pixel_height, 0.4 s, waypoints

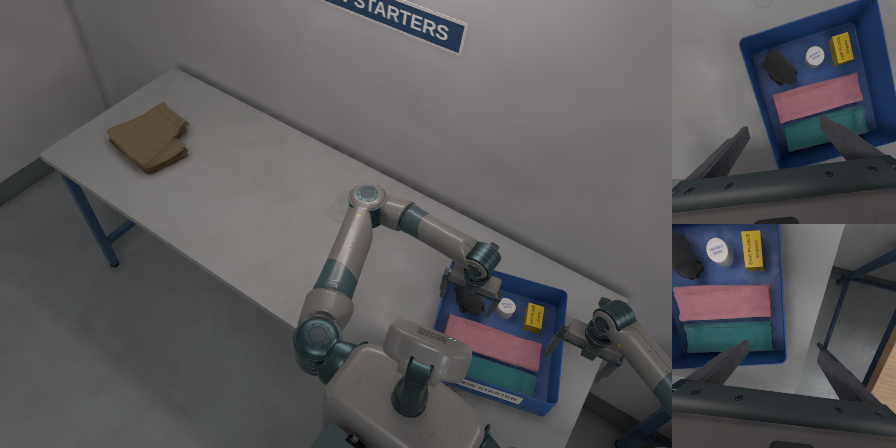R 670 1353 608, 0 100 0, 86 0 -52, 126. L 402 1333 787, 7 99 12, 89 -1 -46, 128. Base. Camera 1565, 2 78 63, 100 -2 0

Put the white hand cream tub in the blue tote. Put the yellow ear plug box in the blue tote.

done
